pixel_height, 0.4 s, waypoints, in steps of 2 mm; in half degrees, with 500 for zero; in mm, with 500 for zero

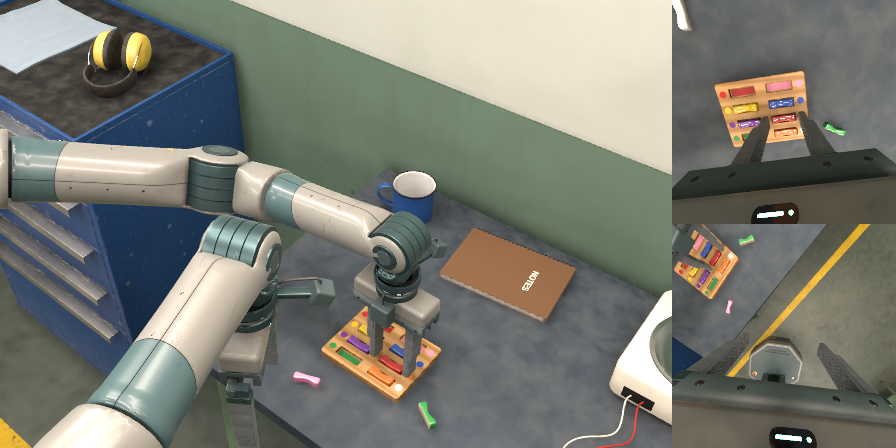R -106 818 576, 0 100 0, -10 0 -99, 128. L 81 1005 787, 0 100 0, 77 0 -64, 55. Camera 1889, -1 67 74, 100 1 0

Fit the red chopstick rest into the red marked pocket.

R258398536500500500500 L391359438
